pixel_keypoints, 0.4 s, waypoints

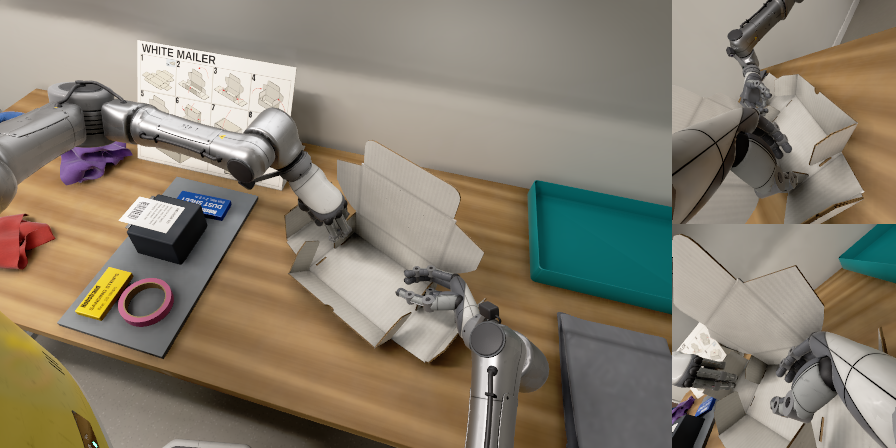R 138 116 784, -88 -12 45, 45 -49 75, 30, tips 15 28 134, 25 73 135, 6 74 135, -10 43 71. L -20 8 858, 12 47 87, -75 -54 39, 29, tips 15 -28 134, 25 -74 135, 7 -74 135, -11 -44 71. Base. Camera 754, 3 -65 -76

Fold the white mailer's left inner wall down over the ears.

R634613508565606502574581508t500500500i500500500m497502500r499500500 L461466456456511455477532453t500500500i500500500m500500500r500500500 B500500500
